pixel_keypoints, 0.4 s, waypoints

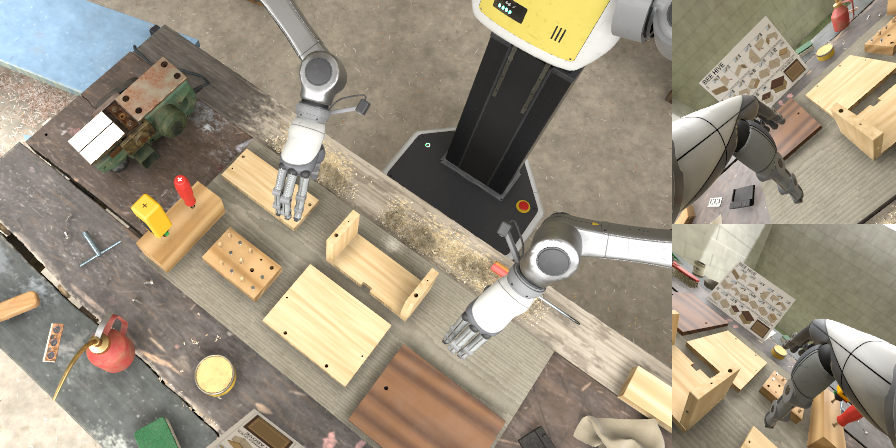R -60 -58 1157, -5 69 72, -36 66 -66, 104, tips 9 -10 133, 24 109 136, 6 113 135, -11 113 131. L 255 181 1102, -2 40 92, 73 -62 28, 104, tips 9 9 133, 25 -111 135, 7 -111 135, -11 -111 131. Base. Camera 2055, 2 -40 -92

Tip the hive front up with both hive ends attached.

R469383501t500501500i500503499m500500500r500500500 L581538549592537546552606543t500500500i500500500m500500500r500500500 B500500500
